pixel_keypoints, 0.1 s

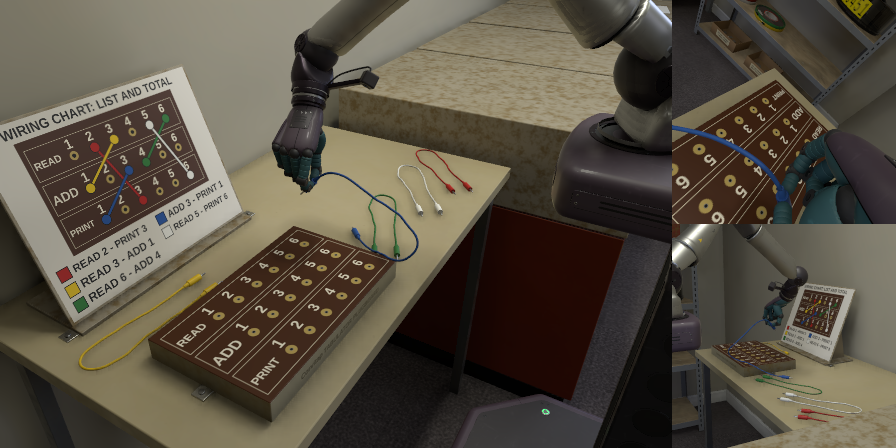R -44 -63 946, 5 86 51, -31 50 -81, 1, tips 18 36 106, 19 58 108, 6 45 63, -10 43 55, -22 42 51. Base. Camera 612, 0 -85 -52

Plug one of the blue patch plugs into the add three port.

R456359481470457472466462477t501507496i501494497m500500500r500500500l500500500
